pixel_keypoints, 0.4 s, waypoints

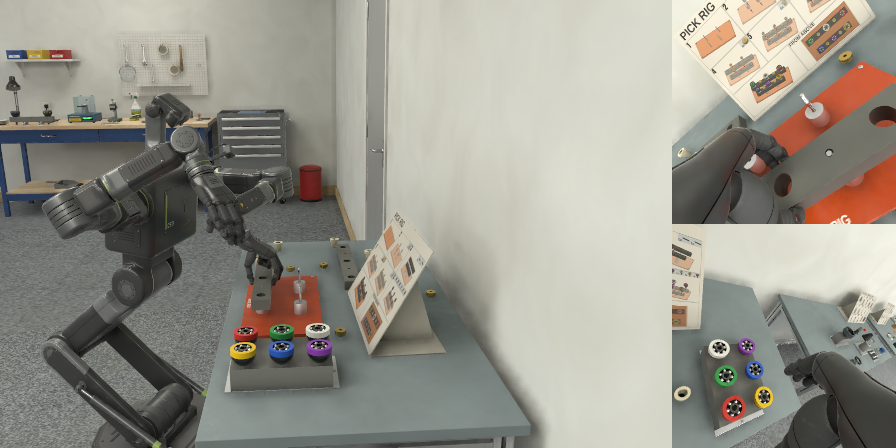R -254 21 1400, 0 96 27, 72 18 -67, 96, tips 15 -12 123, 21 106 124, 4 106 125, -13 107 122, -28 104 102. L -212 164 1783, 0 96 27, -100 2 -7, 44, tips 15 -18 124, 24 -77 126, 7 -77 125, -10 -43 56, -22 -42 51. Base. Camera 706, -1 -97 -26

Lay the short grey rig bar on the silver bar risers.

R386435500374505500404520500 L425528502419587501436586501t502468491i498517497m499516495r501501501l501501501 B500500500
